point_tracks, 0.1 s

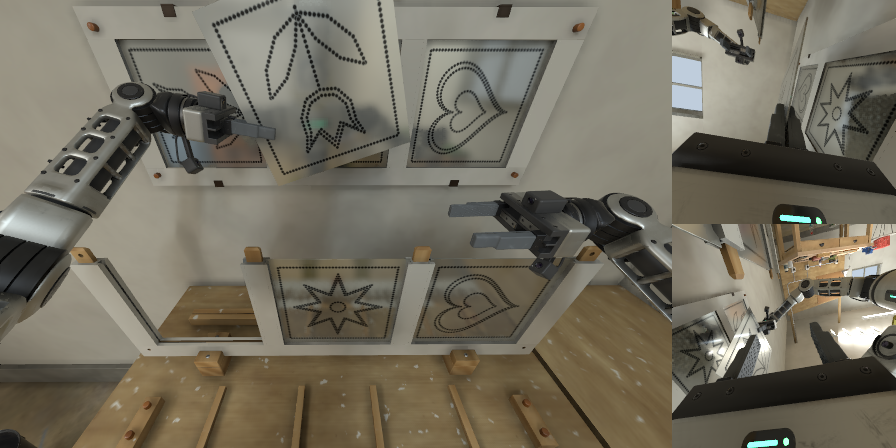R 202 0 343, -100 3 5, -2 55 -83, 70. L -124 -170 416, 98 12 18, -9 -54 84, 2. Base. Head 0 32. Camera 1380, 0 -85 -52
0: (549.1, 220.3, 0.337)
1: (454.7, 208.3, 0.381)
2: (482.4, 241.2, 0.306)
10: (198.0, 118.2, 0.394)
11: (269.2, 130.4, 0.425)
12: (267.2, 132.7, 0.407)
base: (0.000, 0.000, 0.000)
head: (0.001, 0.552)

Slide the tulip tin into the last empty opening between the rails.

0: (574.7, 242.3, 0.320)
1: (470.4, 236.3, 0.375)
2: (503.5, 278.6, 0.299)
10: (191.1, 104.5, 0.393)
11: (262.0, 127.5, 0.436)
12: (260.4, 129.8, 0.419)
